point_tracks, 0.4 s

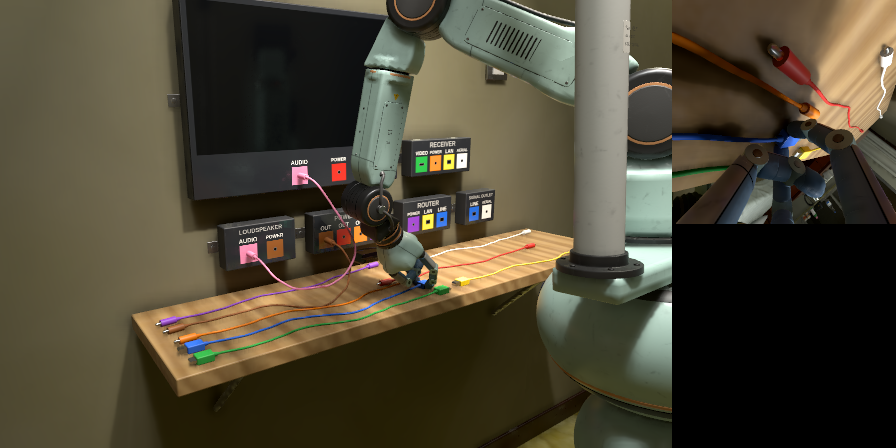R 179 127 1067, 49 66 57, 58 -74 36, 24, tips 0 29 102, 15 4 146, -15 5 147. Base. Camera 1171, -1 -98 -22
0: (395.6, 246.9, 0.999)
1: (413.9, 290.8, 1.060)
2: (424.6, 274.6, 1.075)
3: (0.000, 0.029, 0.102)
4: (0.015, 0.004, 0.146)
5: (-0.015, 0.005, 0.147)
base: (0.000, 0.000, 0.000)

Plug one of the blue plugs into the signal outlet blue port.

0: (417.3, 223.4, 1.021)
1: (430.6, 263.9, 1.093)
2: (435.4, 253.6, 1.106)
4: (-0.005, -0.002, 0.135)
5: (0.005, -0.002, 0.136)
